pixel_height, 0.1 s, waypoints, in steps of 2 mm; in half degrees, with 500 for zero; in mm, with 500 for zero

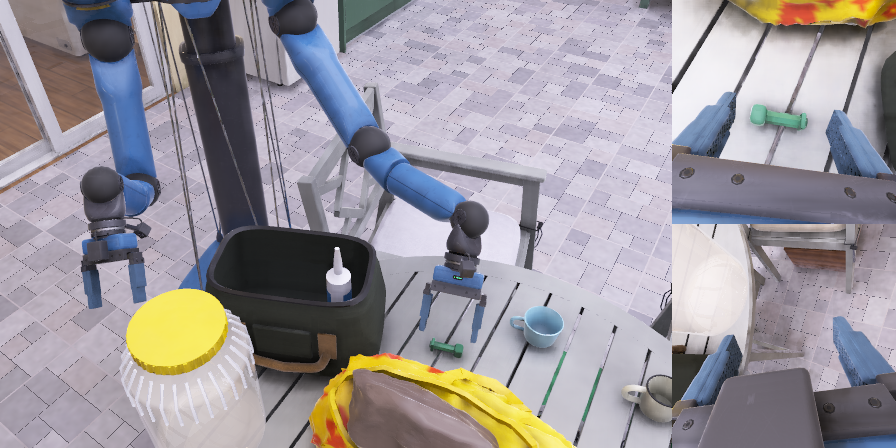R -454 839 743, 12 72 -69, -95 28 14, 94. L 190 930 721, -21 74 -63, -95 0 32, 90. Camera 1764, -2 66 75, 100 4 0

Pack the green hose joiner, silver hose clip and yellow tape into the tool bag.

R116298462501500500500 L445343401500500500500
